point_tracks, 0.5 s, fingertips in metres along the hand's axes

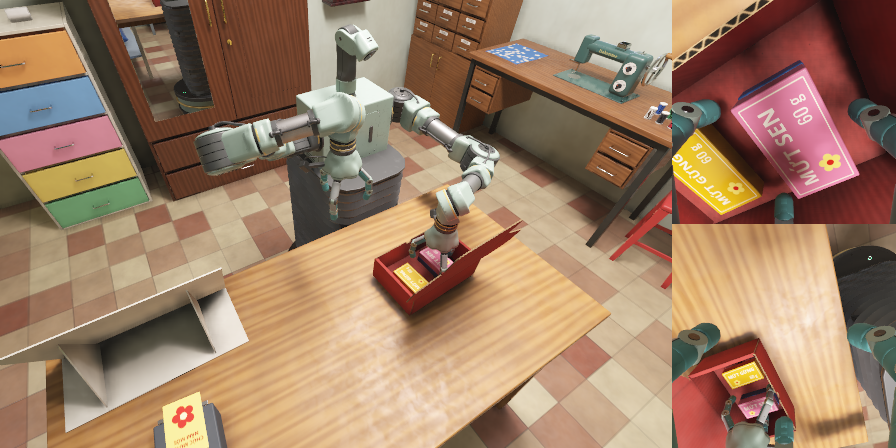R 15 -66 920, 0 71 71, 31 -67 67, 112, tips 0 -64 147, 55 32 147, -55 32 147. L 294 113 1066, 0 70 71, 83 -39 39, 112, tips 0 65 147, 55 -32 146, -56 -32 147. Base. Camera 876, 1 -70 -71
0: (341.6, 158.9, 0.835)
1: (332.9, 214.3, 0.876)
2: (348.3, 182.5, 0.964)
3 thumb: (0.000, -0.064, 0.147)
4 index: (0.055, 0.032, 0.147)
5 middle: (-0.055, 0.032, 0.147)
10: (441.6, 233.3, 0.981)
11: (448.7, 251.4, 1.092)
12: (416.6, 270.4, 1.041)
13 thumb: (0.000, 0.065, 0.147)
14 index: (0.055, -0.032, 0.146)
15 middle: (-0.056, -0.032, 0.147)
base: (0.000, 0.000, 0.000)

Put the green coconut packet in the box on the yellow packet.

0: (341.6, 158.8, 0.835)
1: (332.9, 214.3, 0.876)
2: (348.4, 182.4, 0.965)
4 index: (0.055, 0.032, 0.146)
10: (447.7, 213.8, 0.942)
11: (454.9, 235.0, 1.052)
12: (420.8, 253.1, 1.003)
13 thumb: (0.000, 0.064, 0.147)
14 index: (0.055, -0.033, 0.147)
15 middle: (-0.055, -0.033, 0.147)
base: (0.000, 0.000, 0.001)
